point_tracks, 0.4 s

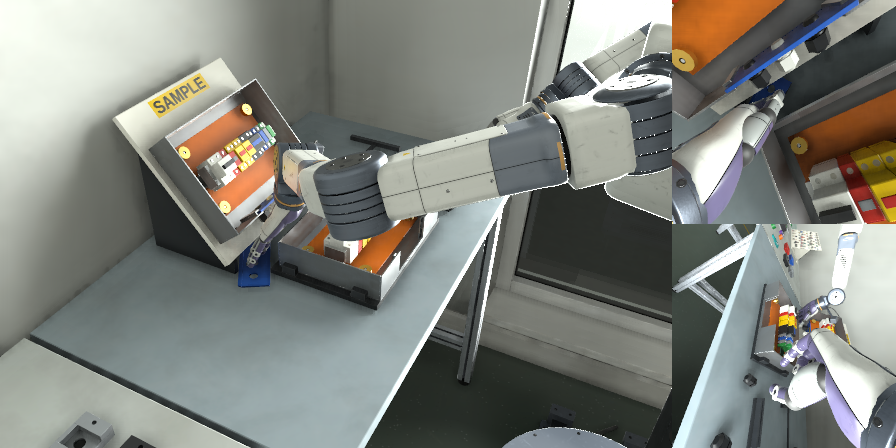R 326 -130 1371, -45 54 71, -70 28 -66, 17, tips 15 24 124, 15 69 126, 7 43 74, -10 41 66, -22 39 59. L -67 60 1276, 43 80 42, 84 -18 -52, 27, tips 55 -104 74, 26 -141 100, 2 -151 105, -18 -145 97, -39 -123 85. Base. Camera 837, 0 -81 -59
0: (528.9, 123.7, 1.285)
1: (495.6, 159.0, 1.383)
2: (486.0, 162.8, 1.358)
3: (0.015, 0.024, 0.124)
4: (0.015, 0.069, 0.126)
5: (0.007, 0.043, 0.074)
6: (-0.010, 0.041, 0.066)
7: (-0.022, 0.039, 0.059)
10: (271.4, 203.9, 1.226)
11: (310.4, 252.0, 1.264)
12: (290.8, 255.7, 1.288)
13: (0.055, -0.104, 0.074)
14: (0.026, -0.141, 0.100)
15: (0.002, -0.151, 0.105)
16: (-0.018, -0.145, 0.097)
17: (-0.039, -0.123, 0.085)
base: (0.000, 0.000, 0.000)

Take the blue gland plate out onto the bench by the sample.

0: (528.5, 123.8, 1.286)
1: (495.2, 159.0, 1.383)
2: (485.7, 162.9, 1.359)
5: (0.007, 0.043, 0.073)
7: (-0.021, 0.039, 0.059)
10: (277.2, 204.5, 1.239)
11: (309.8, 253.9, 1.287)
12: (288.7, 254.8, 1.310)
14: (0.027, -0.143, 0.097)
15: (0.005, -0.154, 0.102)
